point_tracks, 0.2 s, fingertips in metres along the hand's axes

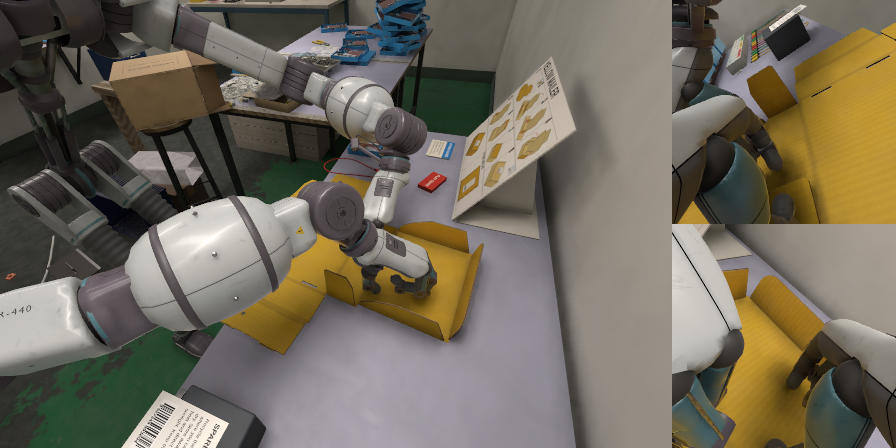R 120 130 597, 6 72 69, 99 6 -15, 40, tips 21 17 146, 21 100 149, 8 54 93. L 83 47 689, 2 79 61, 31 -59 75, 16, tips 24 -33 132, 26 -84 135, 9 -54 93. Base. Camera 533, -5 -72 -70
0: (401.3, 248.8, 0.514)
1: (380.5, 287.8, 0.602)
2: (411.3, 290.6, 0.593)
3 thumb: (0.021, 0.017, 0.146)
4 index: (0.021, 0.100, 0.149)
5 middle: (0.008, 0.054, 0.093)
10: (374.9, 199.5, 0.615)
11: (373.2, 238.7, 0.702)
12: (369.7, 248.8, 0.675)
13 thumb: (0.024, -0.033, 0.132)
14 index: (0.026, -0.084, 0.135)
15 middle: (0.009, -0.054, 0.093)
base: (0.000, 0.000, 0.000)

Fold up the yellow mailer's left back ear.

0: (405.7, 258.6, 0.527)
1: (383.4, 295.4, 0.613)
2: (413.7, 298.4, 0.605)
3 thumb: (0.019, 0.019, 0.146)
4 index: (0.023, 0.104, 0.151)
10: (380.0, 202.3, 0.614)
11: (377.6, 241.1, 0.701)
12: (374.2, 251.3, 0.674)
13 thumb: (0.025, -0.032, 0.132)
14 index: (0.026, -0.084, 0.136)
base: (-0.008, 0.000, 0.000)
